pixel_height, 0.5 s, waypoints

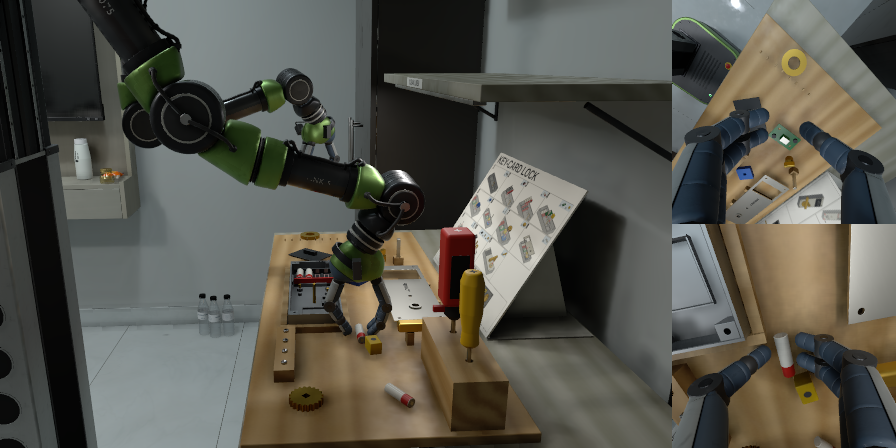R 39 432 892, 5 100 -1, 100 -5 -3, 25, tips 0 -22 146, 12 20 147, -12 20 147. L -45 273 1414, -1 100 0, 79 1 62, 31, tips 0 25 146, 12 -23 147, -12 -23 147. Base. Camera 465, 0 27 96, 100 0 0

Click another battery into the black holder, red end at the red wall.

R359325032500500500483t500509499i500489500m500491500 L318176192500500500501t500500500i500500500m500500500 B500500500
